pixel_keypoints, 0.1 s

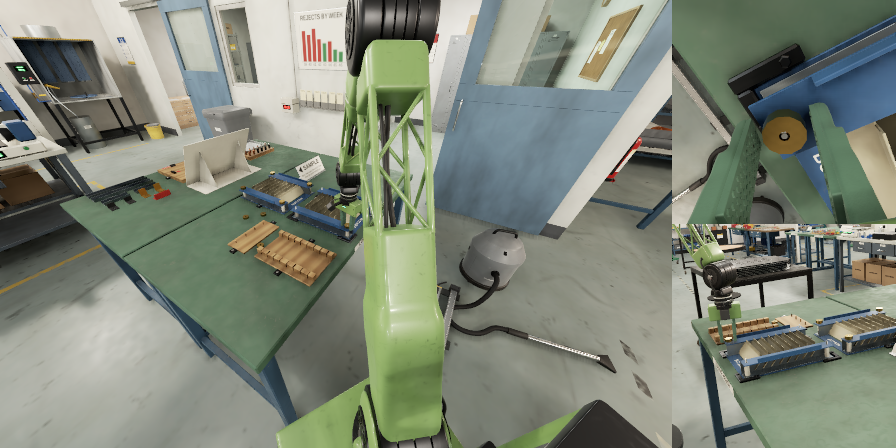R 48 13 943, 0 80 60, -71 -42 56, 36. Base. Camera 628, 0 -80 -60

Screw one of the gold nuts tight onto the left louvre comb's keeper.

R511467500516506507505501493 B500500500
